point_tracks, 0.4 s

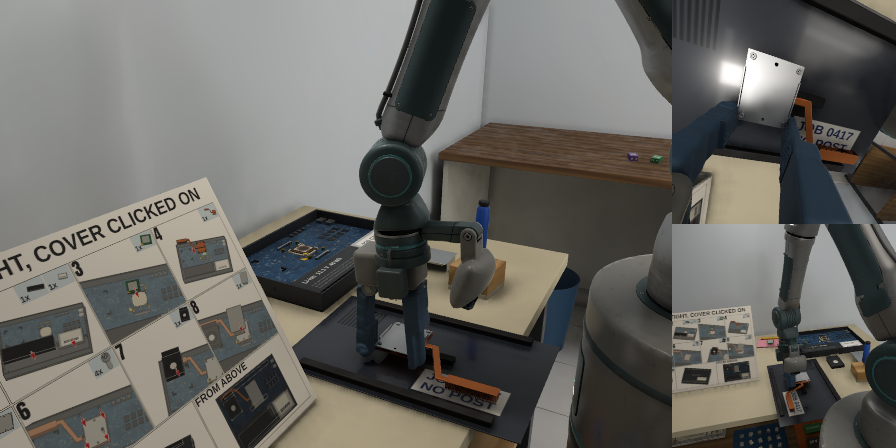R 99 170 803, 12 95 29, 86 5 -51, 54. Base. Camera 471, -1 -94 -35
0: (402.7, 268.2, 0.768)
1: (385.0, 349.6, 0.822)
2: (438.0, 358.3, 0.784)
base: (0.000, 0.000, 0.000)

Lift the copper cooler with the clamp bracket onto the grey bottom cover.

0: (402.6, 272.1, 0.770)
1: (387.1, 353.3, 0.822)
2: (435.7, 361.5, 0.787)
